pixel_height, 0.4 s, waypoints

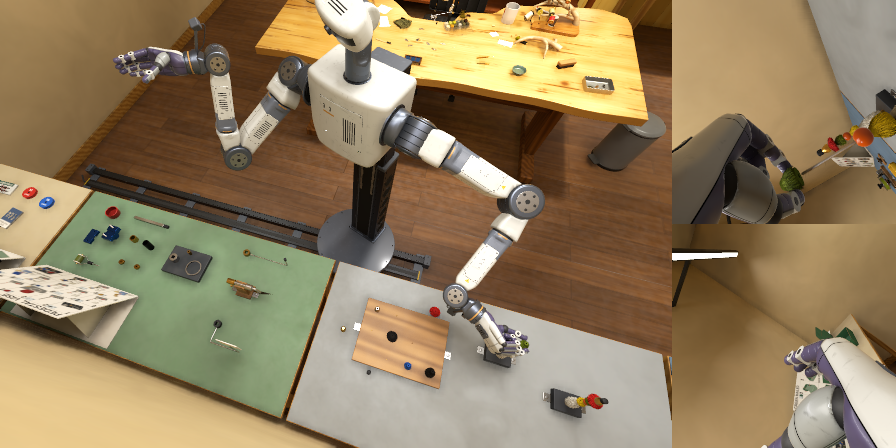R -552 563 791, -59 -11 -80, -80 -2 60, 96, tips 15 -12 123, 21 106 124, 4 106 125, -13 107 122, -28 104 102. L 502 993 166, 98 7 -16, 16 -1 99, 10, tips 16 -28 125, 16 -62 125, 7 -44 67, -10 -41 60, -21 -41 54. Base. Camera 1186, -2 87 49, 100 2 0

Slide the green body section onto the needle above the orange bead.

R132069623 L521344187503500506490t500494499i501506498m500500500r500500500l500500500 B500500500
